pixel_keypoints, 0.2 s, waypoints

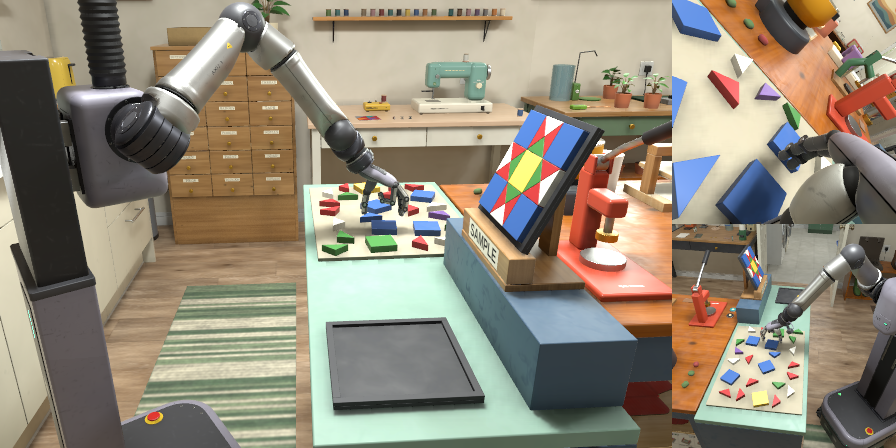R 107 -32 1236, 0 93 36, 100 1 -4, 70, tips 13 -2 105, 20 81 106, 5 81 105, -8 33 56. Base. Camera 1269, 0 -93 -36

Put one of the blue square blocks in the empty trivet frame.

R546404500527479500563481500t500500500i500500500r500500500 B500500500
